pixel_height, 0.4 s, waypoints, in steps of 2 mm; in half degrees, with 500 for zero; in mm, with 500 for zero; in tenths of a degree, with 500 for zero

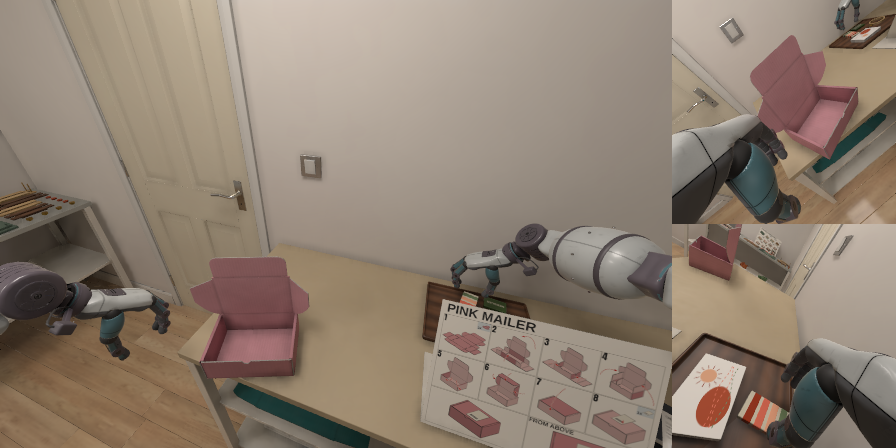R 459 657 668, 0 100 0, -82 0 57, 67, tips 22 14 153, 29 101 154, 6 101 154. L -454 557 400, -3 100 -8, -46 -9 -88, 62, tips 21 -17 154, 30 -99 155, 6 -99 155. Base. Camera 1543, 0 52 85, 100 0 0

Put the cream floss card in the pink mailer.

R467299415500500500490t500505500i500496500m500498500 L142337493502500500501t500501500i500499500m500499500 B500500500
